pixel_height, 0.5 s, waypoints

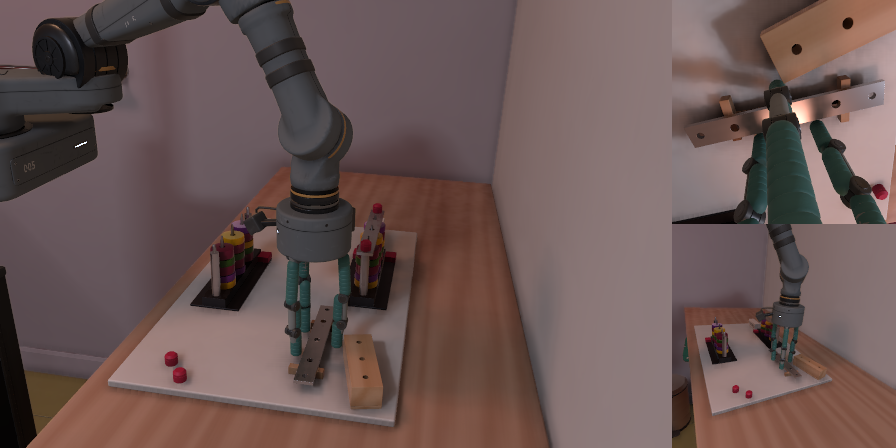R -18 469 728, 1 100 0, 36 0 -93, 54. Base. Camera 504, 1 38 93, 100 -3 0

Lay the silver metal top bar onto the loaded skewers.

R312334034500499500459 B500500500
